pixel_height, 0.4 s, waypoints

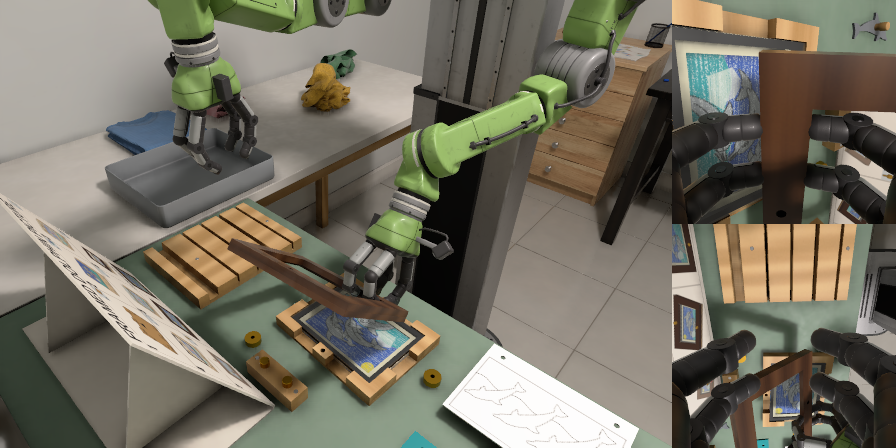R -175 341 669, 7 100 7, 67 -10 74, 38, tips 18 -27 146, 18 27 146, -18 27 146, -18 -27 147. L 52 530 536, -38 79 -49, -55 -62 -57, 23, tips 19 20 129, 18 -19 129, -18 -19 130, -18 20 129. Base. Camera 610, 0 58 82, 100 0 0

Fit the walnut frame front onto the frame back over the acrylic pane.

R217146261493502507500t500500500i500500500m500500500r500500500 L387303070535504466485t499485492i500525484m500525485r500476487 B500500500
